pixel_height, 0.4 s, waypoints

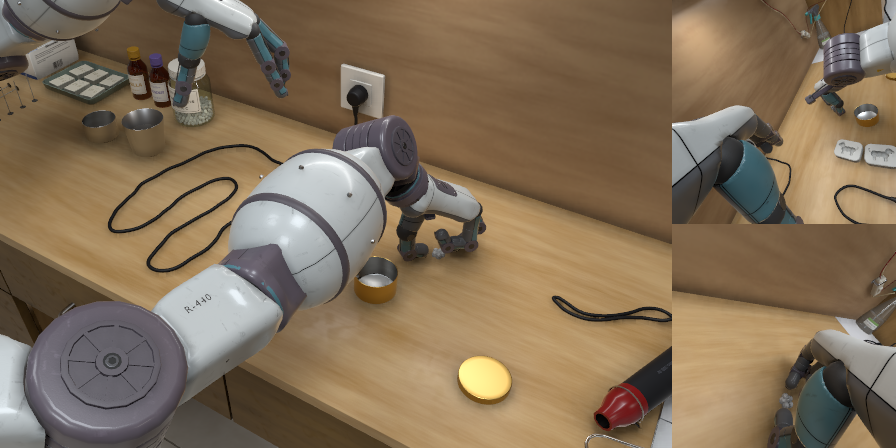R 154 690 732, 0 100 0, 97 0 24, 16, tips 24 33 133, 26 84 135, 8 54 93. L -153 468 843, 0 100 0, -97 0 -24, 119, tips 22 14 152, 30 -130 154, 6 -130 154. Camera 691, 0 65 76, 100 0 0

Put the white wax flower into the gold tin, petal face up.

R438255000500500500501t500500500i500501500m500500500 L230089223
